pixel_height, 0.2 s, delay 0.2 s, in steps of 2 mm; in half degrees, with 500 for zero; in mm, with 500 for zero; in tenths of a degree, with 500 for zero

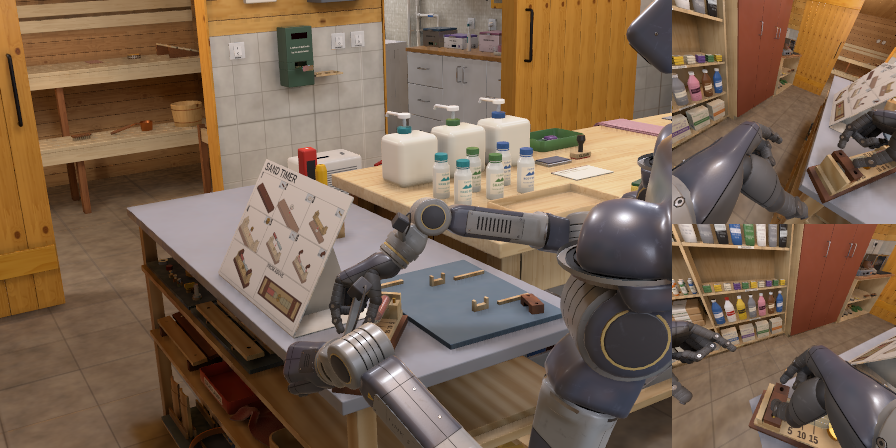R -1 590 1250, -16 85 -51, -95 0 30, 14, tips 15 27 124, 15 67 125, 6 43 74, -10 41 66, -21 39 59. L -45 598 1119, 24 64 73, 95 0 -32, 64, tips 15 7 124, 15 -100 125, 6 -43 74, -10 -40 66, -22 -39 59. Base. Camera 1494, -1 31 95, 100 5 0

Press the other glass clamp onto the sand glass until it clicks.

R352321456501502499508t500491500i500509500m500500500r500500500l500500500 L325368448500500500497t500496501i500504501m500500499r500500499l501500500 B500500500
